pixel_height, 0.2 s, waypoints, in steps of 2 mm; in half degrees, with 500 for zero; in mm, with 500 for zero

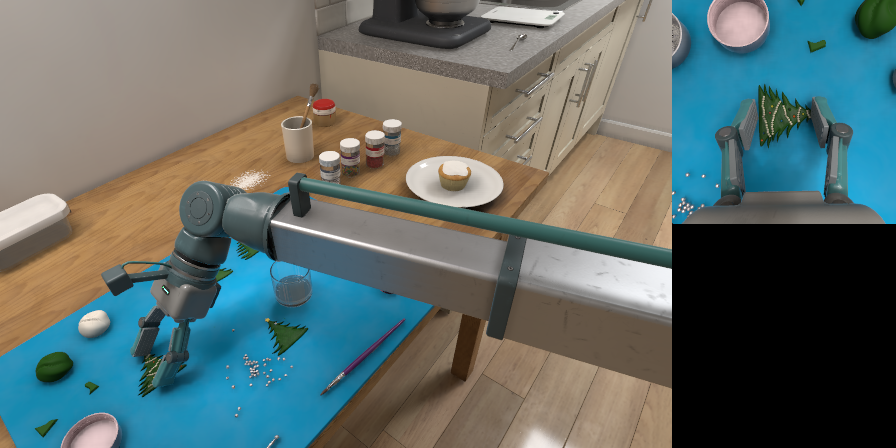R -273 495 342, -46 77 -45, -70 0 71, 55. Camera 1281, -3 62 78, 100 5 0

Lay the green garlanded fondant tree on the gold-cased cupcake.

R151357396500500500499
